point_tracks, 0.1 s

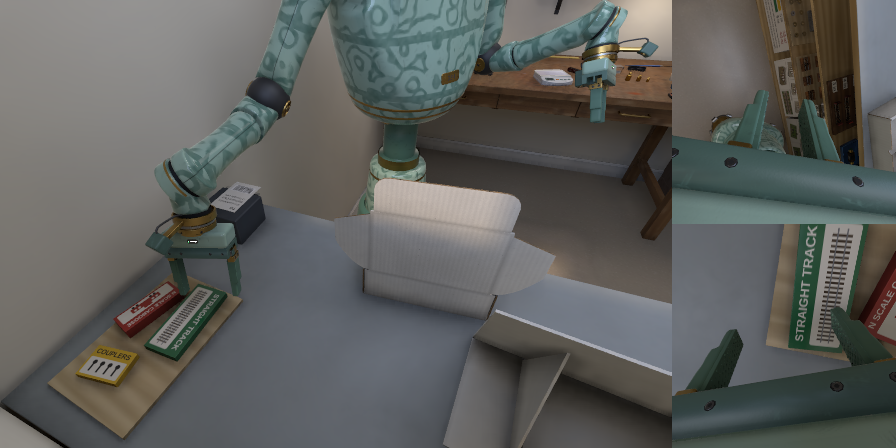R -231 116 628, 3 91 41, -100 0 8, 88. L 622 -254 815, 7 99 15, -72 15 -68, 32. Base. Camera 559, -4 -77 -64
0: (196.5, 227.0, 0.580)
1: (237.8, 287.0, 0.624)
2: (180.6, 285.9, 0.633)
10: (598.8, 63.1, 0.797)
11: (594.2, 115.6, 0.797)
12: (598.7, 117.0, 0.832)
base: (0.000, 0.000, 0.000)

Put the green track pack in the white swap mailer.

0: (175.4, 239.9, 0.565)
1: (213.8, 304.5, 0.603)
2: (160.1, 294.8, 0.624)
10: (598.9, 63.0, 0.797)
11: (594.4, 115.5, 0.797)
12: (598.9, 116.9, 0.832)
